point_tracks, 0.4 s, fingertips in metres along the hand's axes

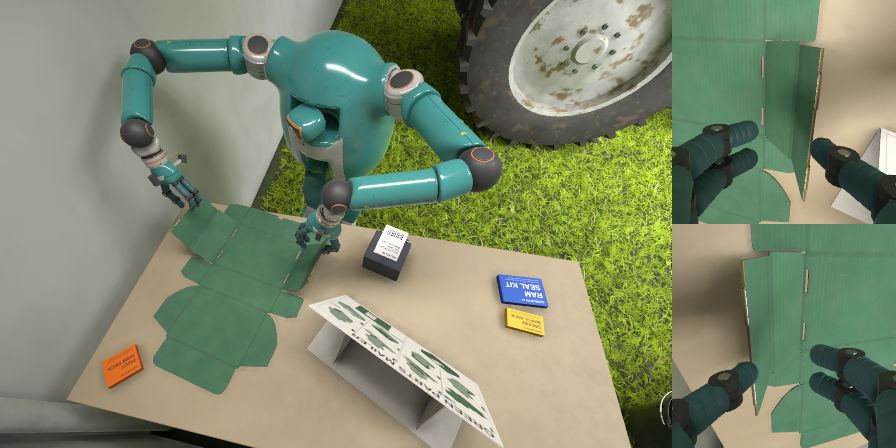R -455 -60 920, 21 72 66, 91 9 -39, 37, tips 0 -28 145, 12 27 147, -12 26 147. L -59 60 832, -27 51 82, 90 44 2, 38, tips 0 28 145, 12 -27 146, -12 -27 147. Base. Camera 898, 0 -56 -83
0: (162.8, 170.3, 0.841)
1: (179.3, 202.7, 0.931)
2: (192.8, 203.8, 0.908)
3 thumb: (0.000, -0.028, 0.145)
4 index: (0.012, 0.027, 0.147)
5 middle: (-0.012, 0.026, 0.147)
10: (324.1, 222.6, 0.734)
11: (323.2, 249.3, 0.833)
12: (304.4, 240.3, 0.832)
13 thumb: (0.000, 0.028, 0.145)
14 index: (0.012, -0.027, 0.146)
15 middle: (-0.012, -0.027, 0.147)
base: (0.000, 0.000, 0.000)

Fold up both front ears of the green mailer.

0: (178.4, 154.2, 0.908)
1: (198.0, 186.8, 0.992)
2: (209.5, 184.7, 0.962)
3 thumb: (0.000, -0.029, 0.145)
4 index: (0.012, 0.028, 0.147)
5 middle: (-0.012, 0.027, 0.147)
10: (344.5, 201.0, 0.797)
11: (333.1, 227.7, 0.893)
12: (316.5, 216.7, 0.883)
13 thumb: (0.000, 0.028, 0.146)
15 middle: (-0.012, -0.028, 0.147)
